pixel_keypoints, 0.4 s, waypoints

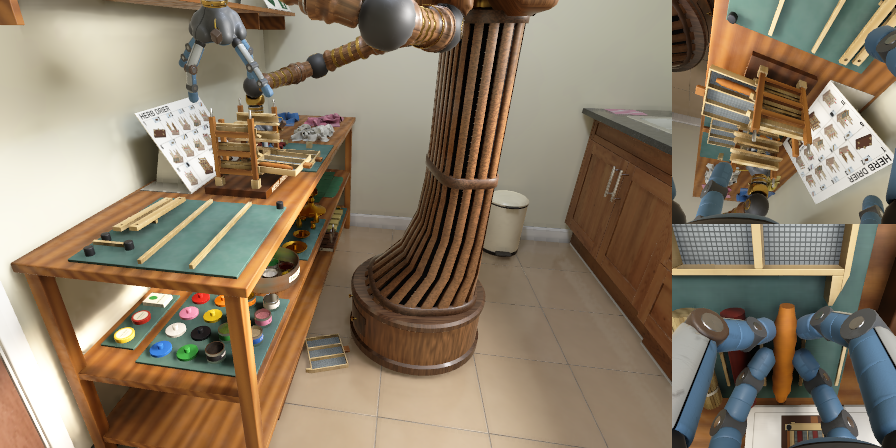R -318 -278 1643, 0 90 44, -82 25 -52, 26, tips 0 -23 178, 27 1 179, 2 23 177, -22 -3 177. L -286 -359 1005, -7 76 65, -54 52 -66, 180, tips 0 100 179, 146 0 157, 0 -99 179, -145 0 158. Base. Camera 1302, 0 -90 -44

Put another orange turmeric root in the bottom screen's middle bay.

R421353498426395495419397500t500506497i486498494m497492497r508505496 L382215500357308498415274503t500500500i500500500m500500500r500500500 B500500500
